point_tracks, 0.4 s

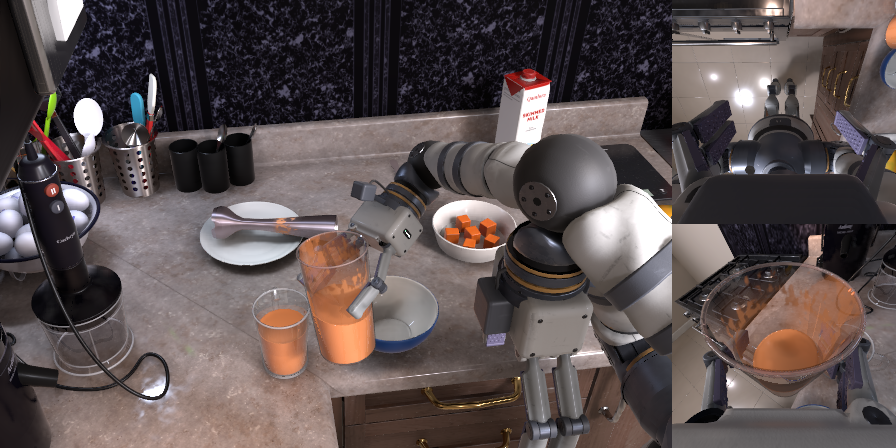R -3 94 919, -60 77 -21, -62 -28 74, 88. L 163 155 620, 1 80 60, -13 -60 79, 120. Camera 818, -1 -80 -60
0: (384.9, 224.3, 0.944)
1: (358.3, 308.0, 0.879)
2: (309.2, 279.8, 0.959)
10: (536.7, 297.4, 0.548)
11: (490.9, 338.2, 0.675)
12: (543.7, 462.0, 0.564)

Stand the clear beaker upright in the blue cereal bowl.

0: (416.2, 204.6, 0.955)
1: (378.7, 284.5, 0.911)
2: (337.9, 251.0, 0.974)
10: (538.2, 296.7, 0.547)
11: (491.8, 337.6, 0.675)
12: (544.8, 461.4, 0.564)
